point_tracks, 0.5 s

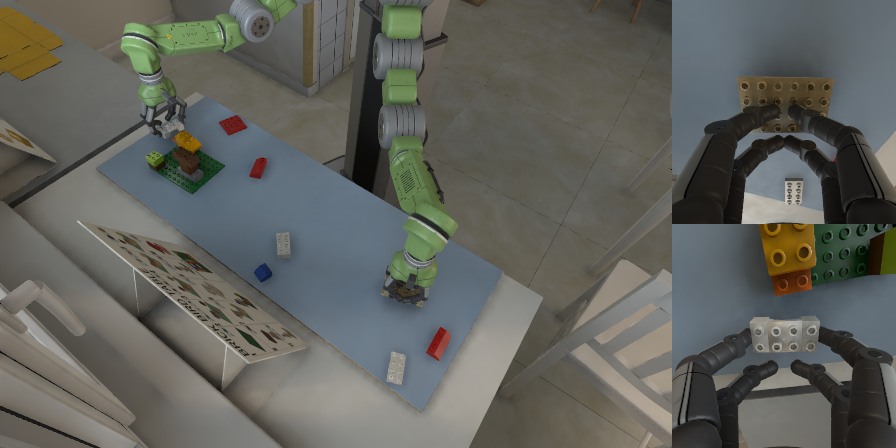R -488 -291 1244, -7 59 81, -68 57 -47, 58, tips 19 -35 147, 18 38 147, -18 14 143, -18 -15 142. L 152 151 965, -6 58 81, 96 26 -12, 7, tips 18 11 146, 18 -12 146, -18 -6 144, -18 7 144. Base. Camera 919, 6 -58 -81
0: (154.6, 87.3, 1.147)
1: (177.4, 116.1, 1.262)
2: (154.2, 128.5, 1.226)
3: (0.019, -0.035, 0.147)
4: (0.018, 0.038, 0.147)
5: (-0.018, 0.014, 0.143)
6: (-0.018, -0.015, 0.142)
10: (413.9, 263.3, 0.868)
11: (408.8, 292.1, 0.964)
12: (397.0, 288.8, 0.967)
13: (0.018, 0.011, 0.146)
14: (0.018, -0.012, 0.146)
15: (-0.018, -0.006, 0.144)
16: (-0.018, 0.007, 0.144)
base: (0.000, 0.000, 0.000)

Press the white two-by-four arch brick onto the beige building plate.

0: (178.8, 75.9, 1.193)
1: (196.9, 105.5, 1.305)
2: (179.5, 115.0, 1.277)
3: (0.019, -0.021, 0.144)
4: (0.018, 0.017, 0.143)
5: (-0.018, 0.019, 0.144)
6: (-0.018, -0.019, 0.144)
10: (413.7, 263.3, 0.868)
11: (407.2, 291.7, 0.964)
12: (398.5, 289.3, 0.967)
13: (0.018, 0.004, 0.143)
14: (0.018, -0.001, 0.142)
15: (-0.018, -0.001, 0.142)
16: (-0.018, 0.002, 0.142)
